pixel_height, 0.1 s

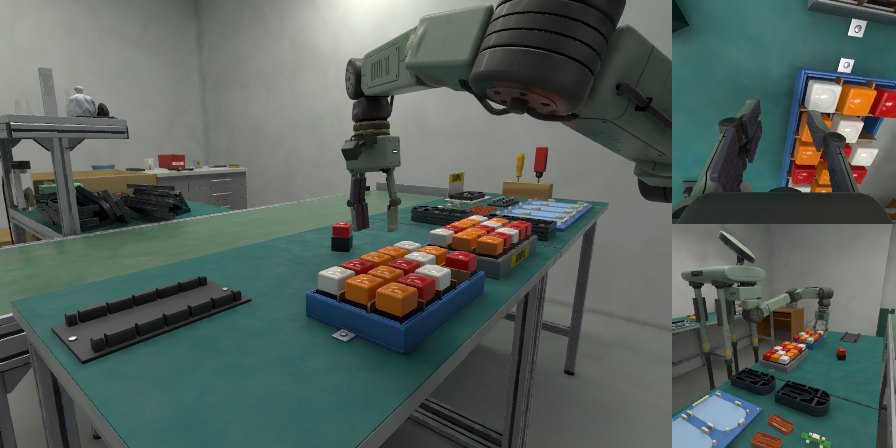R 73 138 675, 7 100 -5, 83 -9 -55, 52. Base. Camera 241, 0 21 98, 100 0 0

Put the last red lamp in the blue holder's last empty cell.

R363214103502487504500 B500500500
